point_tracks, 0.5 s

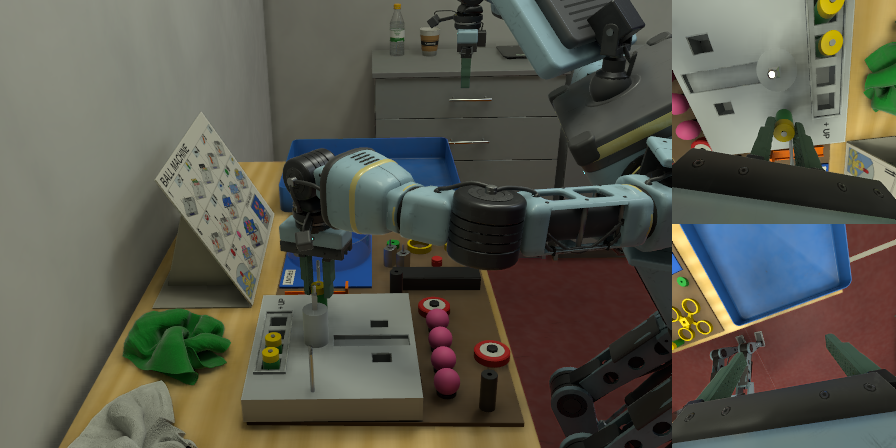R 321 -365 1775, 3 90 42, 16 -42 89, 110. L -29 109 1218, 4 90 43, -92 -13 36, 26. Base. Camera 728, -3 -90 -42
0: (466.6, 26.7, 1.724)
1: (464.3, 82.6, 1.717)
2: (464.1, 70.0, 1.833)
10: (314.0, 223.5, 1.167)
11: (305.6, 284.9, 1.226)
12: (330.1, 289.3, 1.210)
base: (0.000, 0.000, 0.000)

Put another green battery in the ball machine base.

0: (466.5, 26.8, 1.724)
1: (464.2, 82.7, 1.717)
2: (464.0, 70.0, 1.833)
10: (269.8, 241.6, 1.129)
11: (264.4, 304.4, 1.187)
12: (285.6, 309.0, 1.172)
